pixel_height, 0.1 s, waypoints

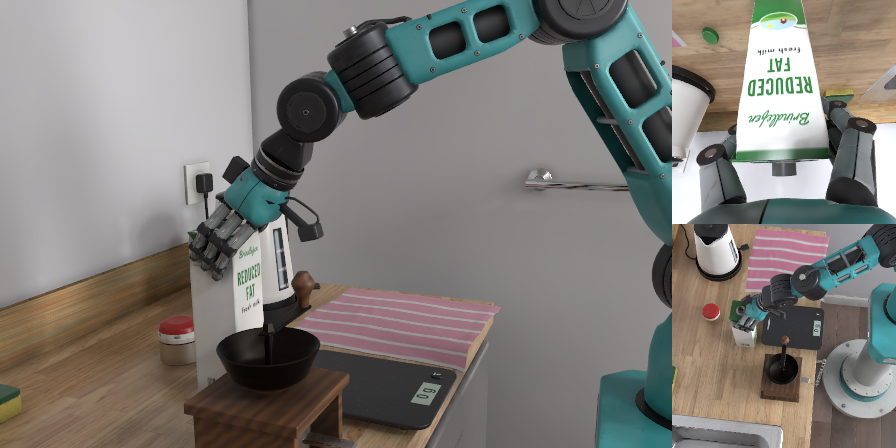R -144 200 799, -53 82 23, -40 0 -92, 60, tips 0 -39 122, 19 36 123, 0 36 123, -19 36 123. Camera 395, 0 20 98, 100 1 0

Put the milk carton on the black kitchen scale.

R225257189500500500486t500536490i500478496m500478496r500478496
